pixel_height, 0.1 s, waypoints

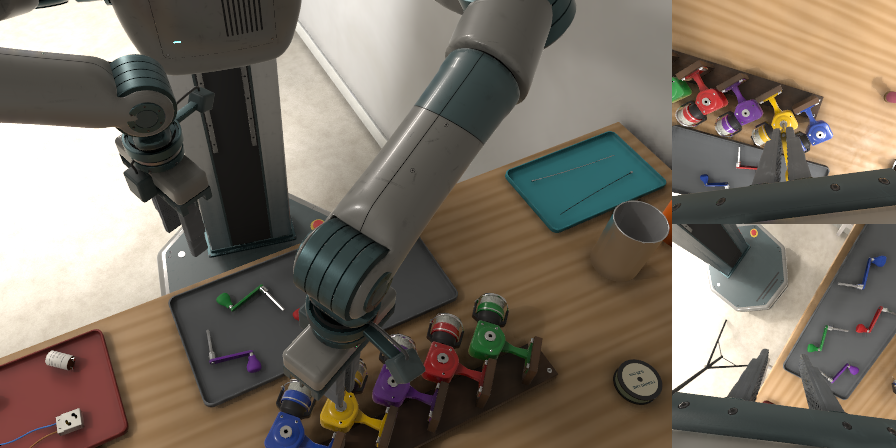R -214 709 522, 0 100 1, 72 0 -69, 50. L 7 705 290, -1 100 0, -63 -1 -78, 9. Camera 825, 0 80 61, 100 0 0

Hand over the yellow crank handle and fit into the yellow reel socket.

R184233115500500500500 L341385118500525499491
